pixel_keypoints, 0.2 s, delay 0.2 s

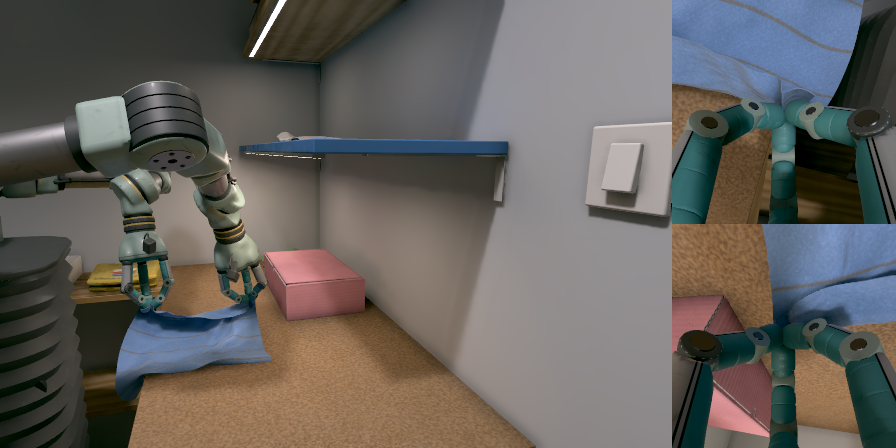R -190 156 910, 13 87 48, -93 -6 37, 0, tips 0 -8 143, 7 3 143, -7 4 143. L -378 164 852, 15 99 -4, -46 3 -89, 0, tips 0 10 143, 5 -4 142, -6 -4 143. Base. Camera 385, 1 -99 -17

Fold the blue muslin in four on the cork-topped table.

R397542550415609545404606548t500515491i479490484m521488484 L310538549311623546323619553t500485491i482512486m520511485 B500500500
